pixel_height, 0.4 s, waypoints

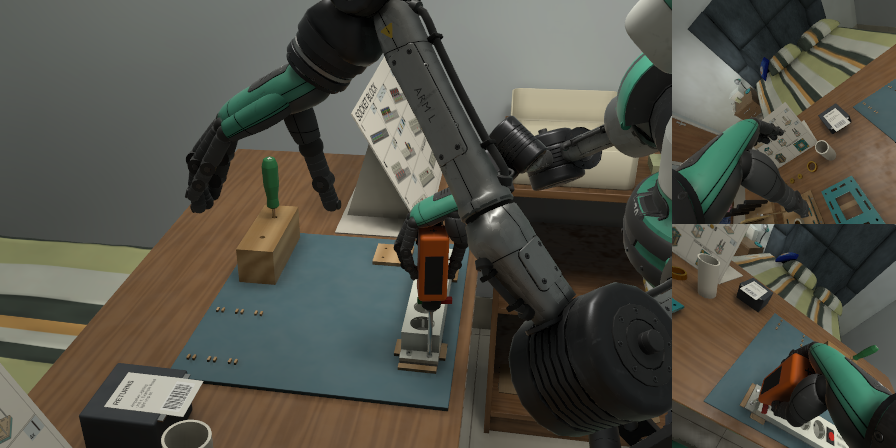R 120 596 1011, -5 100 -8, -98 -3 19, 36, tips 11 20 124, 23 69 125, 7 72 126, -11 43 56, -22 42 51. L -73 313 678, 0 100 1, 98 1 -20, 96, tips 15 12 123, 21 -106 124, 4 -106 125, -13 -107 122, -28 -104 102. Base. Camera 775, -1 45 89, 100 3 0

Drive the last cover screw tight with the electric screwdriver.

R430268180500486499484t518539486i498482495m498479492r501499500l500500500 L268194462499500500500 B500500500
